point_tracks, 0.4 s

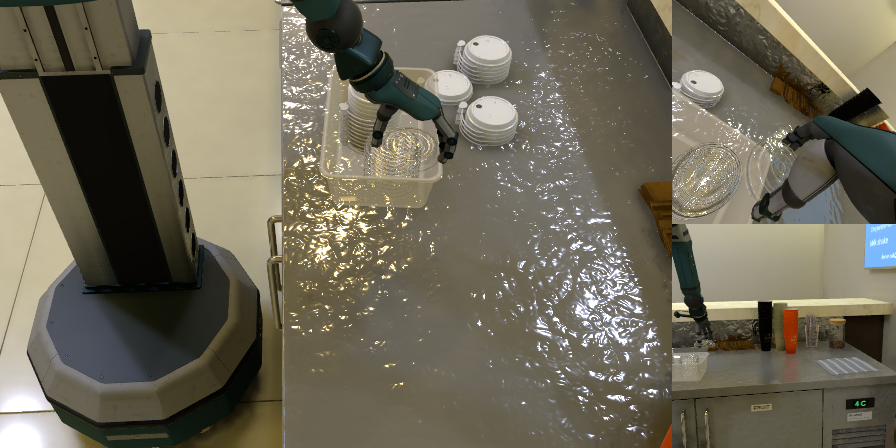R 112 -119 1119, 0 65 76, 97 18 -16, 87, tips 15 -4 125, 21 98 126, 4 98 125. Camera 925, 0 -65 -76
0: (415.4, 80.9, 1.028)
1: (374.5, 138.7, 1.128)
2: (444.4, 149.9, 1.111)
3: (0.015, -0.004, 0.125)
4: (0.021, 0.098, 0.126)
5: (0.004, 0.098, 0.125)

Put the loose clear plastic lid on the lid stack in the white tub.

0: (400.8, 63.3, 1.088)
1: (367.3, 122.0, 1.184)
2: (425.3, 127.1, 1.175)
3: (0.015, 0.006, 0.126)
4: (0.021, 0.093, 0.127)
5: (0.004, 0.094, 0.125)
